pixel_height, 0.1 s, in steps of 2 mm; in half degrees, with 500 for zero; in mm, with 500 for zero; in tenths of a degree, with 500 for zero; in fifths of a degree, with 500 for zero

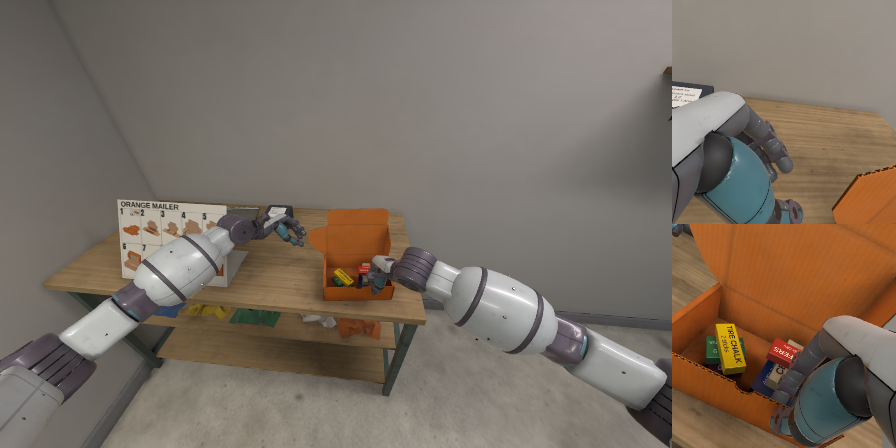R 127 621 475, -16 99 -1, -2 0 100, 2, tips 22 48 154, 30 71 155, 6 71 154. L -137 563 661, 69 72 4, 4 2 -100, 32, tips 21 -32 153, 30 -85 155, 6 -84 154. Base. Head 5 37. Camera 1534, 0 60 80, 100 0 0

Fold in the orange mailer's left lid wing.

R373287456500500500498t500502500i500495500m500498500 L300236485501499499501t500500500m500500500 B500500500
